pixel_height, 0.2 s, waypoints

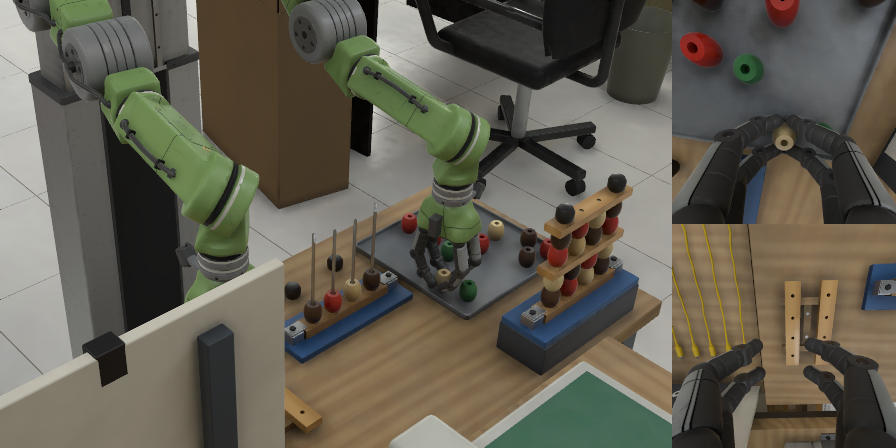R -112 892 989, 0 100 0, 73 0 68, 46, tips 18 -31 146, 18 31 147, -18 31 147, -18 -31 147. L 194 994 1309, 0 100 0, 79 0 -61, 3, tips 18 10 146, 18 -9 146, -18 -9 146, -18 10 146. Base. Camera 1019, 1 57 82, 100 -3 0

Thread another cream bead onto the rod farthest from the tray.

R227361127t500500500i500501501m500501501r500500501 L443274029500500500497t500499499i500503499m500503499r500499500 B500500500
